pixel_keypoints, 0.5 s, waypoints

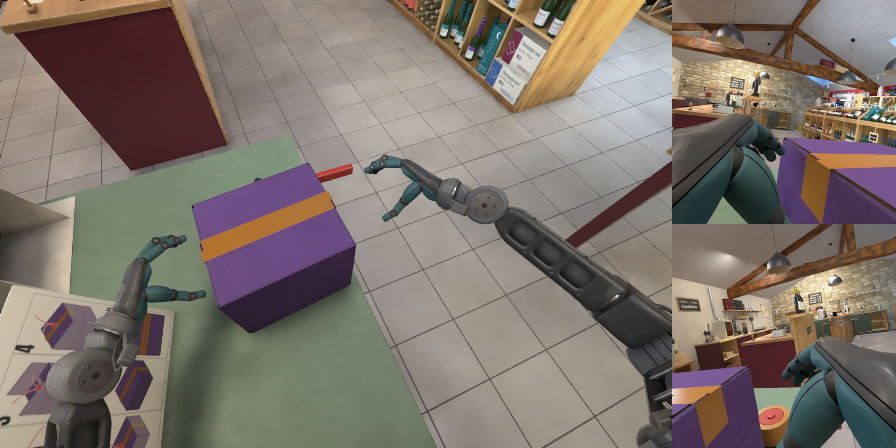R 93 -76 669, -81 31 50, -28 -95 14, 96, tips 15 -17 120, 21 97 125, 4 98 125, -13 97 121. L -292 79 590, 56 -22 80, 40 91 -3, 96, tips 15 17 120, 21 -98 126, 4 -98 125, -13 -98 122. Base. Head -25 58. Camera 751, 0 -53 -85

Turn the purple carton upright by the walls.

R555448561515505558502450537t500521505i500492500m501494500r500492500 L297605573368599564350537560t500483505i501508500m500507500r500508500 B500500500
